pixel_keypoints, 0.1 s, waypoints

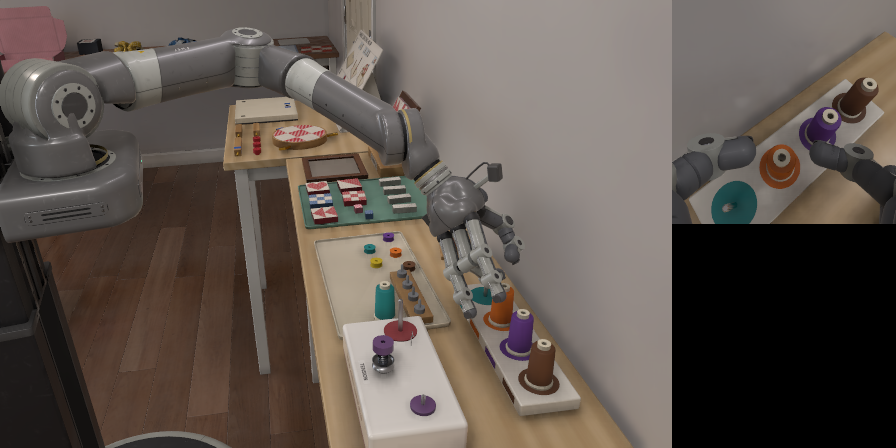R 277 73 948, 62 78 -7, -57 39 -72, 43, tips 0 -35 157, 30 106 171, 0 32 159, -30 106 171. Base. Camera 1485, -4 -89 -46

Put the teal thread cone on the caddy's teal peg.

R608447488664520490648548486t500499500i500515489m500502500r500515489 B500500500
